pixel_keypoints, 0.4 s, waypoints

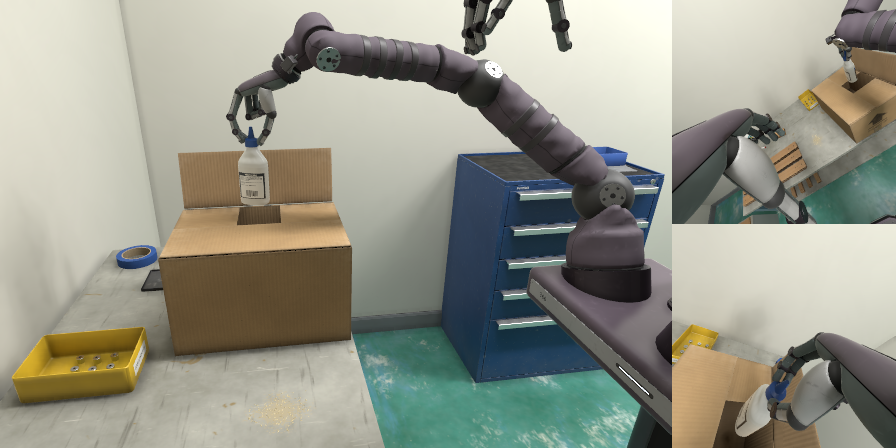R -184 -188 960, -16 93 34, -97 -22 14, 22, tips 15 22 139, 24 59 141, 6 59 140, -9 36 57, -23 36 52. L 249 -245 599, 0 92 38, 99 -6 13, 114, tips 15 24 137, 21 -109 141, 4 -109 141, -13 -110 136, -28 -111 118. Camera 612, 0 -92 -38

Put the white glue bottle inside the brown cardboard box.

R423290528423375528412371526t501515496i498492497m499494497r500499500l500499501 L696108499726229499634230499
